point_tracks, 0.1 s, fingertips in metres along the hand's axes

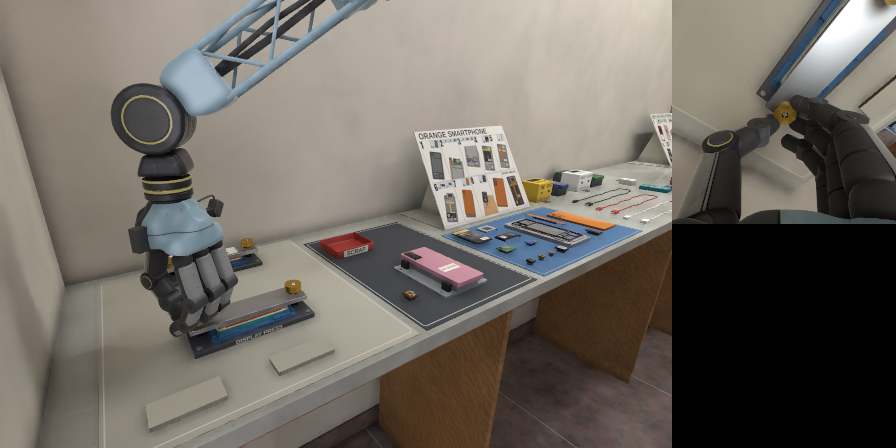R -221 131 536, 1 95 32, 93 11 -35, 11, tips 0 -18 174, 30 16 177, 0 17 177, -30 7 174. Base. Camera 358, -1 -94 -33
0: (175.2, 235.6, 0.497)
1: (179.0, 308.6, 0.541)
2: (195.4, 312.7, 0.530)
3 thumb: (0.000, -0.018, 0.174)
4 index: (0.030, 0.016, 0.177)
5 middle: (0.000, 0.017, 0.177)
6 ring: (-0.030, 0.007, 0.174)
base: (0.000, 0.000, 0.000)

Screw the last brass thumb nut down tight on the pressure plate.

0: (173.8, 234.6, 0.500)
1: (183.5, 306.4, 0.546)
2: (188.9, 311.7, 0.532)
3 thumb: (0.000, 0.001, 0.166)
4 index: (0.030, 0.006, 0.174)
5 middle: (0.000, 0.005, 0.173)
